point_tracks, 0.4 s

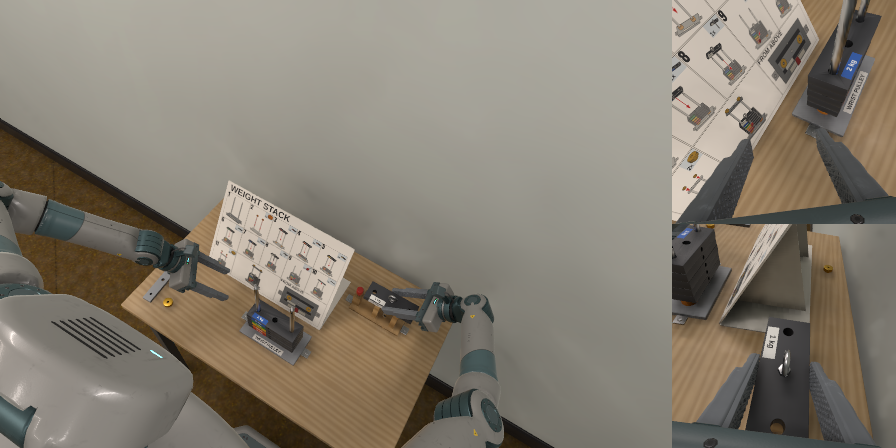R 160 221 1298, -72 2 70, 49 -70 52, 56. L -318 169 1285, 54 43 72, 8 83 -55, 72. Base. Camera 2047, 9 -56 -83
0: (427.4, 304.9, 1.215)
1: (385.5, 310.9, 1.278)
2: (396.8, 290.0, 1.318)
10: (189.8, 267.3, 1.198)
11: (221.6, 297.6, 1.260)
12: (223.6, 268.2, 1.310)
base: (0.000, 0.000, 0.000)

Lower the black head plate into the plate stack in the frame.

0: (429.2, 301.0, 1.190)
1: (387.3, 305.7, 1.257)
2: (397.2, 287.6, 1.291)
10: (190.1, 267.2, 1.199)
11: (221.8, 297.5, 1.260)
12: (223.8, 268.1, 1.311)
